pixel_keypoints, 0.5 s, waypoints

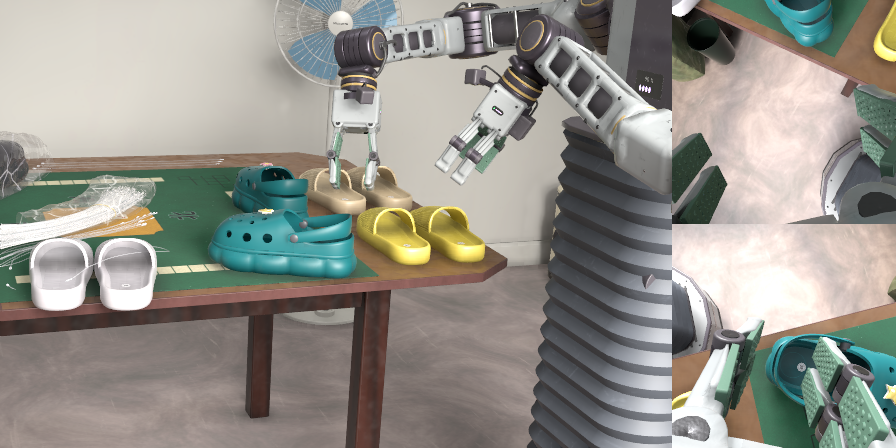R 28 -81 1778, -7 98 -18, -99 -5 14, 46. L 191 -84 1602, -53 76 38, 38 -19 90, 112. Camera 585, 6 -96 -28

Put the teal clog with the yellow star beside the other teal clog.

R517402514530504514493500514 L666324500
